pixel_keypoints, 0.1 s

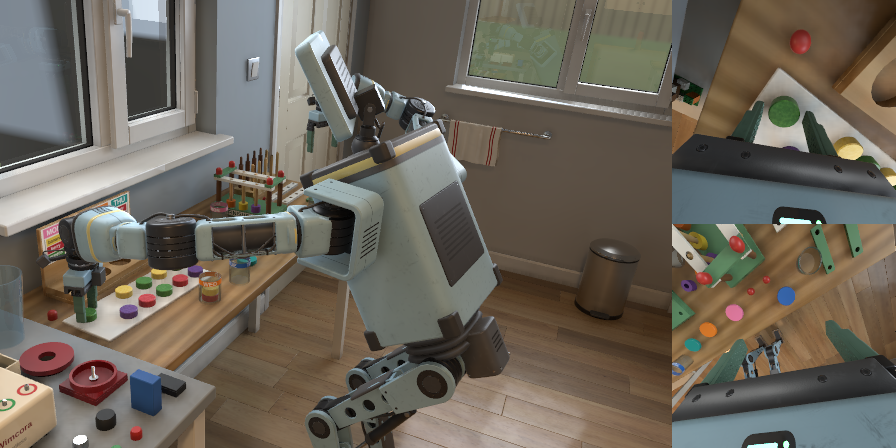R -45 -261 2033, -9 92 39, 65 -25 72, 110. L -592 205 1443, -9 92 39, 3 -39 92, 55. Base. Camera 832, 9 -92 -39

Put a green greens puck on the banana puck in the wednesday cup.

R489330500 L248560500256618494247636506
